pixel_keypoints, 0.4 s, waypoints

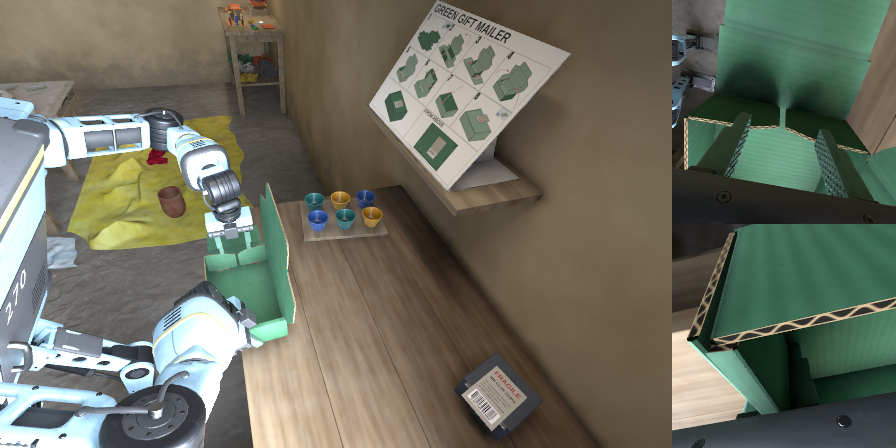R -191 276 786, 34 58 74, -33 -67 67, 9. L -280 64 910, -6 73 68, 94 -18 28, 61. Base. Camera 1553, 6 -72 -69

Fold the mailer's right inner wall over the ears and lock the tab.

R391644502422680499420659505 L394489510416532510384540507 B500500500
